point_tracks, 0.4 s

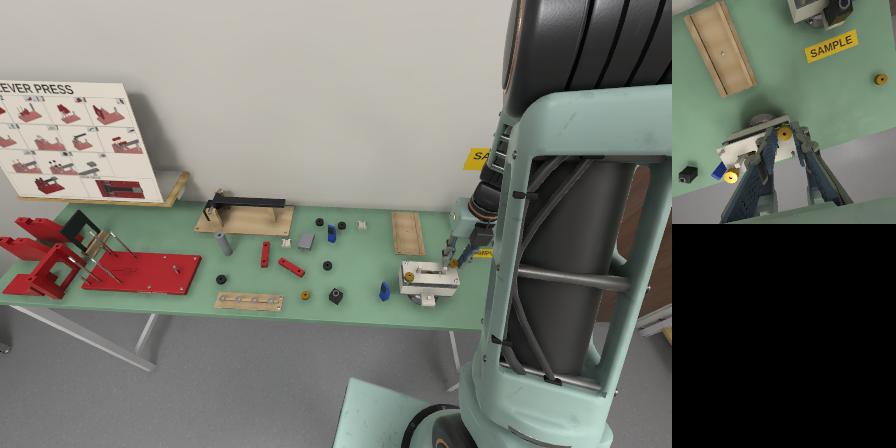R 289 87 695, 0 64 77, 99 11 -9, 26. Base. Camera 711, 0 -64 -77
0: (472.0, 227.9, 0.602)
1: (444.3, 257.6, 0.697)
2: (463.5, 259.8, 0.692)
base: (0.000, 0.000, 0.000)

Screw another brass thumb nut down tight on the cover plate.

0: (472.2, 228.0, 0.602)
1: (449.5, 264.8, 0.683)
2: (458.7, 253.2, 0.704)
